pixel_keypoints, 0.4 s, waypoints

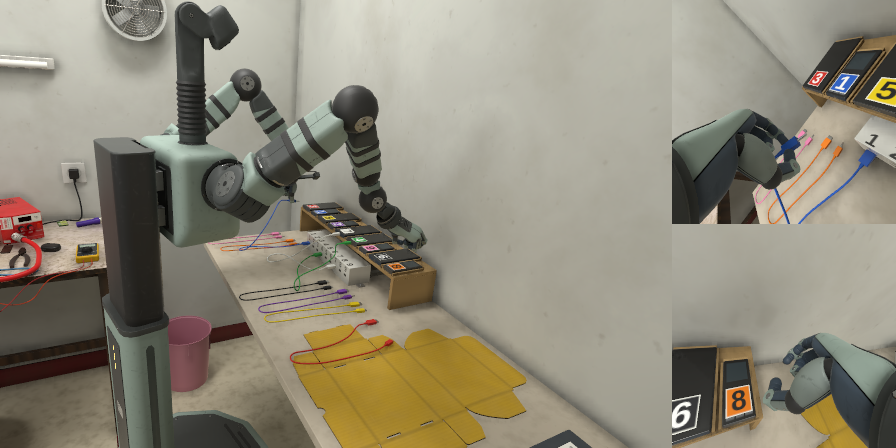R 198 62 1209, 6 67 74, 96 17 -22, 14, tips 14 21 90, 14 58 92, 6 36 62, -8 34 55. L -162 -78 1576, -2 92 40, 28 39 -88, 2, tips 14 -28 91, 15 -48 92, 6 -37 53, -8 -36 47. Base. Camera 647, 8 -94 -33

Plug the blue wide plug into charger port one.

R573488499t500500500i500500500m500500500r500500499 L453419531452466534451464527t501484490i504515490m500500500r500501501 B500500500
